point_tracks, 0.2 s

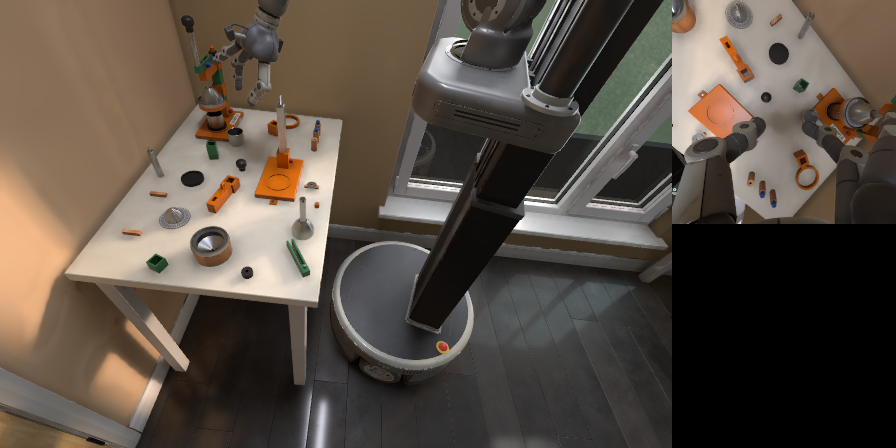R -253 -376 887, -45 67 60, -60 -72 35, 49, tips 0 -37 176, 30 124 157, 0 35 178, -30 125 157. Base. Camera 1426, 8 -67 -74
0: (257.9, 46.3, 0.816)
1: (251.4, 96.2, 0.875)
2: (239.0, 82.2, 0.900)
3: (0.000, -0.037, 0.176)
4: (0.030, 0.124, 0.157)
5: (0.000, 0.035, 0.178)
6: (-0.030, 0.125, 0.157)
base: (0.000, 0.000, 0.000)

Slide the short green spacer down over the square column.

0: (247.4, 52.5, 0.784)
1: (243.9, 104.6, 0.842)
2: (229.0, 91.0, 0.865)
3: (0.000, -0.038, 0.176)
